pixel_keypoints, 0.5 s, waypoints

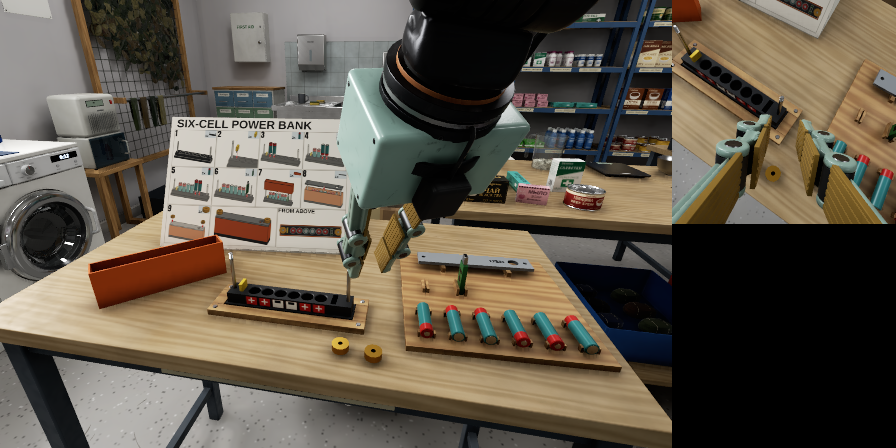R 44 41 451, -13 56 82, 96 -14 25, 31. Base. Camera 363, 1 -92 -40

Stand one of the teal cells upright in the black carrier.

R612565479570608523609610488 B500500500
